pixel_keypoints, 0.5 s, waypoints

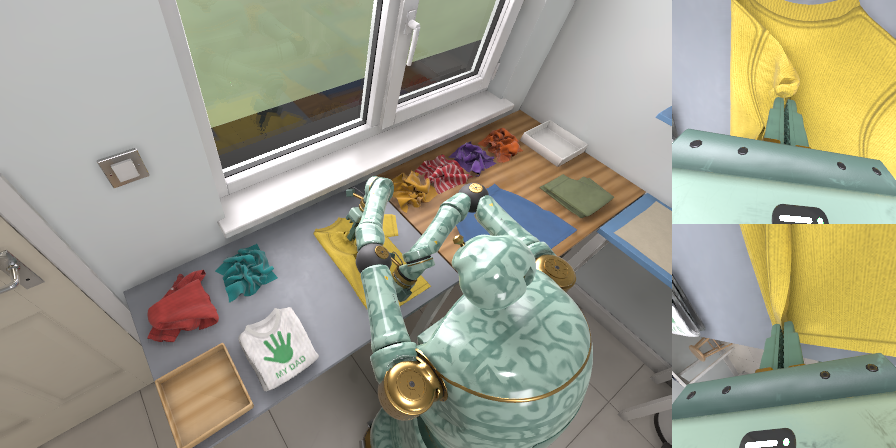R 134 251 1107, -45 73 51, 70 -6 71, 3. L 56 44 1254, -39 73 56, 74 -12 67, 3. Base. Camera 1049, 5 -61 -79

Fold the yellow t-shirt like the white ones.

R564582501541622504544620498 L530481503516519501514519506 B500500500
